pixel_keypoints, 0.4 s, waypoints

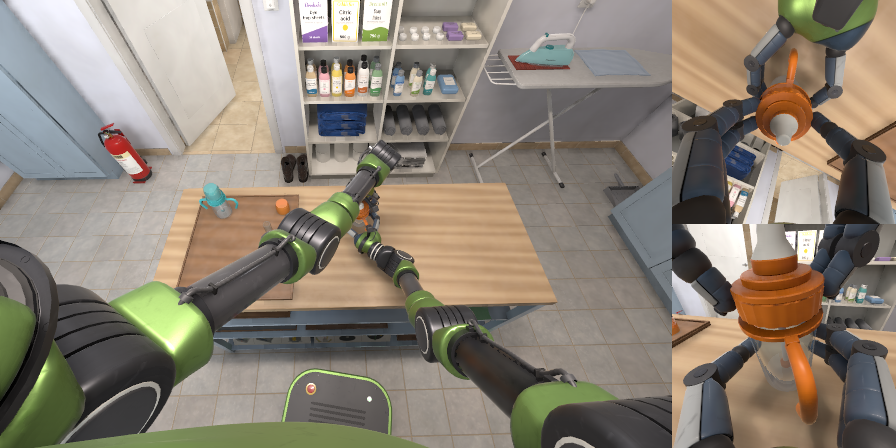R 82 -33 1017, -20 -79 58, 97 -23 3, 51, tips 0 -34 145, 12 34 146, -12 35 146. L 80 -55 957, 8 38 92, -88 46 -11, 52, tips 0 36 145, 12 -33 147, -12 -34 146. Base. Camera 907, 0 -54 -84

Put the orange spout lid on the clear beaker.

R531526499514487500530482499t500524494i500480495m500479495 L523449502515469513530481490t500477495i500518496m500519495 B500500500
